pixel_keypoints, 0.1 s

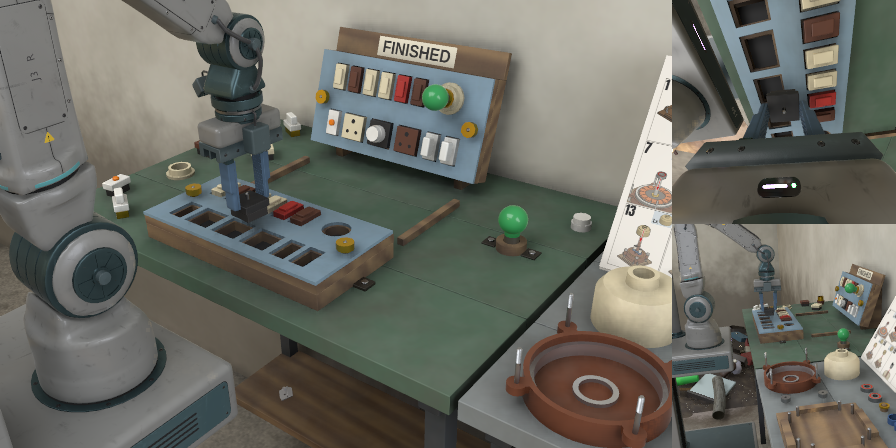R -127 -42 1094, 5 89 46, 71 -36 61, 43. Camera 565, -4 -88 -47

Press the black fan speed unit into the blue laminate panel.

R389348502385475504411457499
